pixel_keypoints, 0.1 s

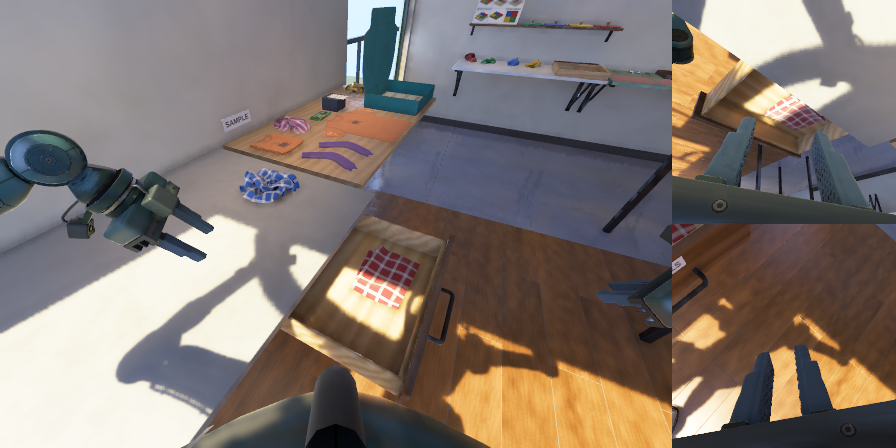R 501 123 463, 1 24 97, 87 -49 11, 20. L -237 29 450, 49 52 70, -10 -76 64, 50. Base. Head 0 41. Camera 1340, 0 -75 -66

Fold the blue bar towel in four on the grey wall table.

R861603501 L293464501370501501360548501 B500500523 E500500
